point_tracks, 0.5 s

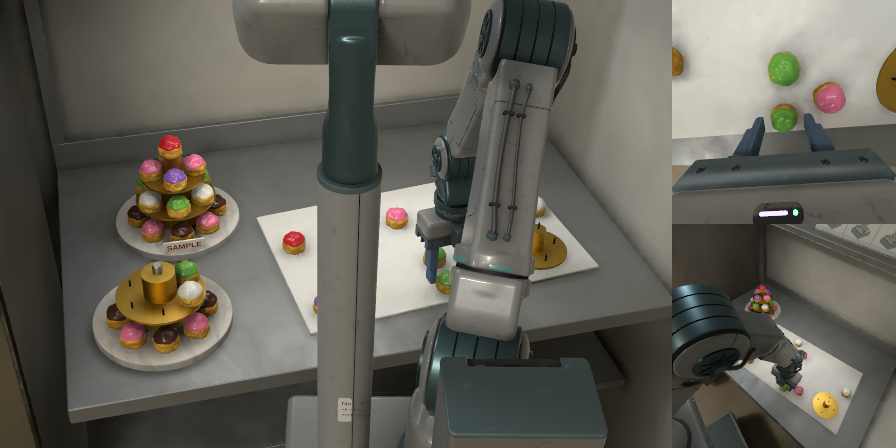R 185 76 1590, -1 80 60, 94 -20 27, 53. Camera 1068, 1 -79 -61
0: (454.1, 210.4, 1.518)
1: (427.8, 274.3, 1.580)
2: (468.2, 265.0, 1.600)

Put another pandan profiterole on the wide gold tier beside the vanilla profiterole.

0: (452.8, 218.9, 1.528)
1: (426.7, 281.9, 1.590)
2: (466.8, 272.6, 1.610)
